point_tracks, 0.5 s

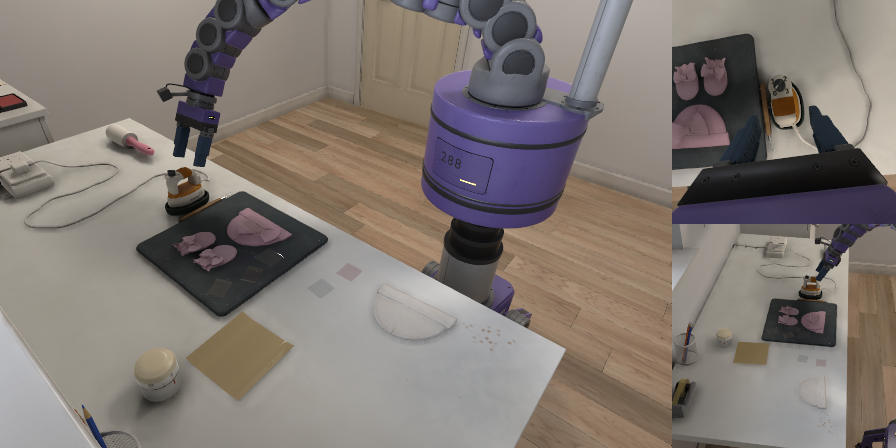R -354 -163 1049, -28 93 25, -79 -37 49, 68. Base. Camera 625, 1 -80 -60
0: (198.5, 106.4, 1.019)
1: (200.1, 161.2, 1.027)
2: (177.3, 150.5, 1.070)
base: (0.000, 0.000, 0.000)

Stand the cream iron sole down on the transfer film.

0: (193.0, 129.1, 1.029)
1: (193.9, 183.1, 1.037)
2: (172.3, 171.4, 1.081)
